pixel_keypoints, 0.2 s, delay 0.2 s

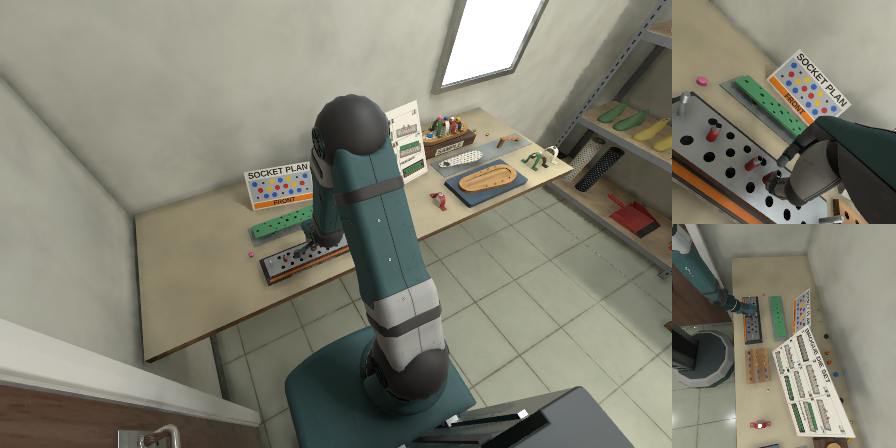R -82 66 916, -1 60 80, -39 -74 54, 9, tips 15 30 124, 16 63 125, 7 45 69. Base. Head -23 52. Camera 1621, 0 -62 -79

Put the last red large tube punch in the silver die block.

R493474483494513487493506482t500500500i500500500m500499506 B500500500 E501500
